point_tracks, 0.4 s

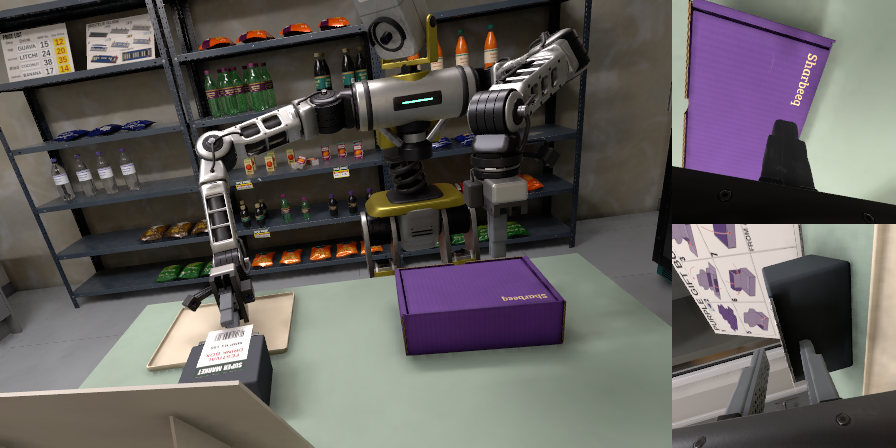R -180 178 684, 24 43 -87, 14 87 47, 30. L 254 39 629, 15 93 33, -3 34 -94, 0. Base. Camera 457, -15 -92 -35
0: (228.8, 287.6, 0.789)
1: (225.3, 316.2, 0.672)
2: (233.0, 338.4, 0.696)
10: (495.4, 173.3, 0.590)
11: (498.9, 250.3, 0.620)
12: (494.5, 245.3, 0.639)
base: (0.000, 0.000, 0.000)

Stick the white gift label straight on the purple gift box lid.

0: (229.0, 287.4, 0.789)
1: (227.8, 322.9, 0.679)
2: (230.9, 331.9, 0.689)
10: (495.4, 173.4, 0.590)
11: (498.9, 250.4, 0.620)
12: (494.5, 245.4, 0.639)
